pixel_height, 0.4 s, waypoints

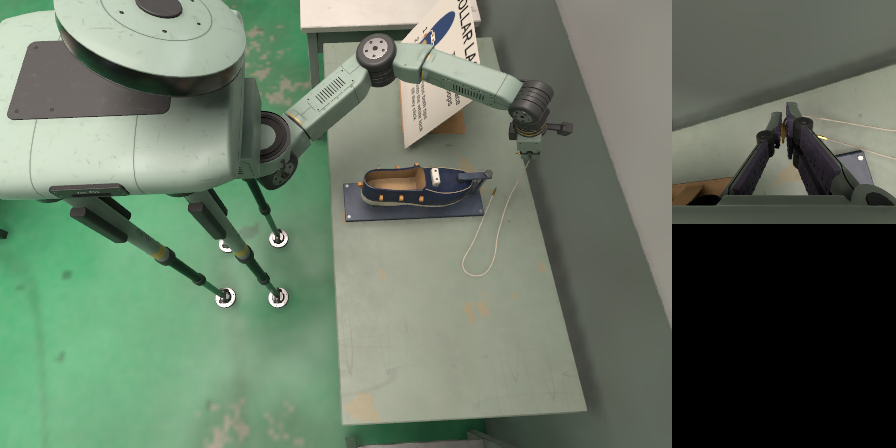R 520 881 545, 44 90 6, -22 18 -96, 5. Base. Camera 1024, 0 93 36, 100 0 0

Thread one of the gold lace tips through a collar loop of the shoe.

R528134153481457490495
